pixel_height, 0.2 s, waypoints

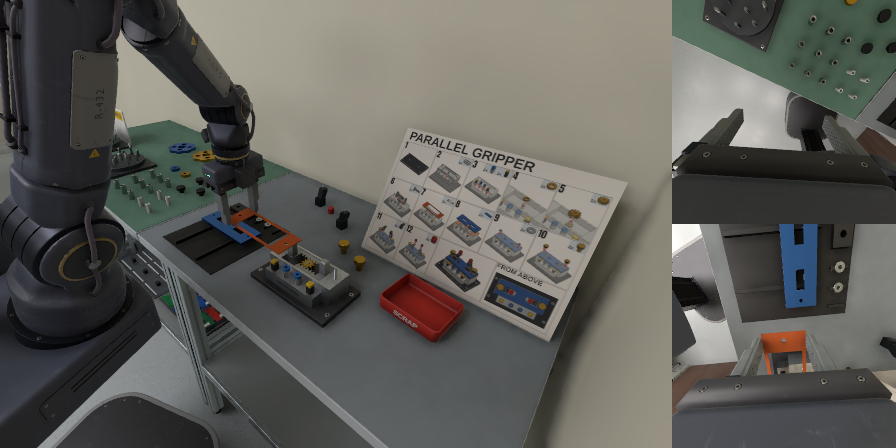R -189 372 628, 0 100 5, 65 -3 76, 59. L -689 264 905, 0 100 0, 94 0 -35, 110. Base. Camera 494, 2 53 85, 100 -4 0

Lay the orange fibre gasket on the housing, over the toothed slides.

R265214129497500500490 L067116230 B500500500
